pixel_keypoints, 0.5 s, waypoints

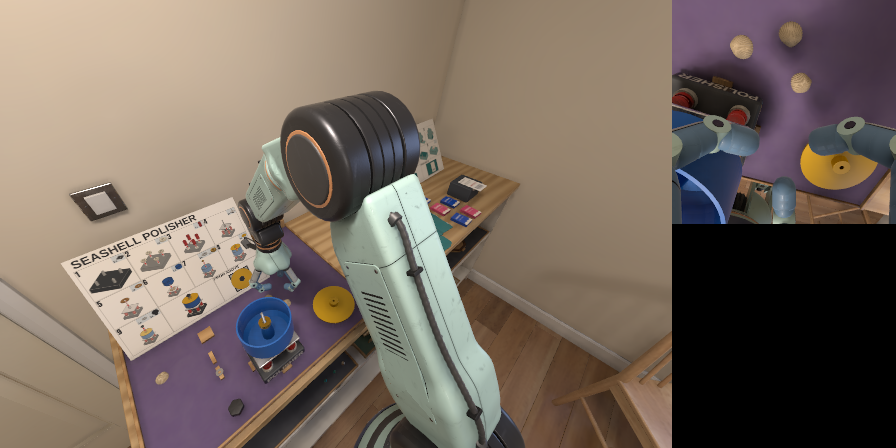R -158 167 698, 1 78 63, 86 -33 39, 40, tips 0 -28 132, 24 14 133, -24 14 133. Base. Camera 1571, 0 -77 -64

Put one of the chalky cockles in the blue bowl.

R443573632441615623457604616t500500500i500501500m500500500 B500500500
